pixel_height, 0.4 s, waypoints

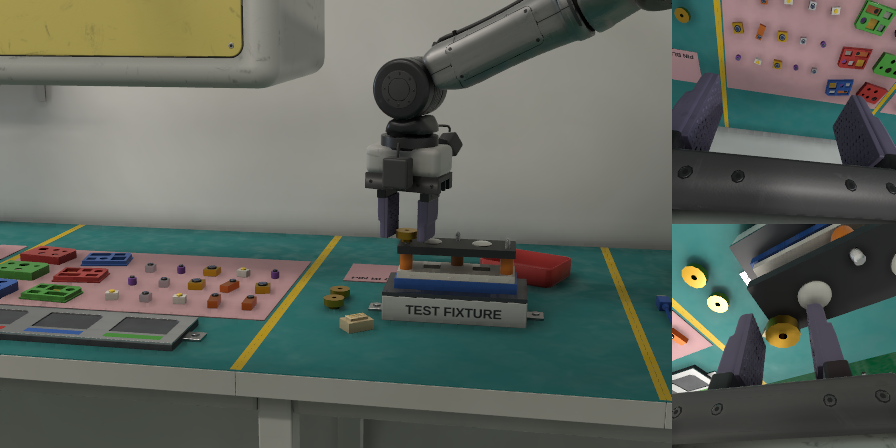R 89 257 1108, 0 100 0, 90 0 -43, 37. L -195 74 1160, 0 100 0, -98 0 18, 94. Base. Camera 369, 0 22 97, 100 0 0

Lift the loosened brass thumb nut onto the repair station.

R406227111500609500500 L179075295 B500500500
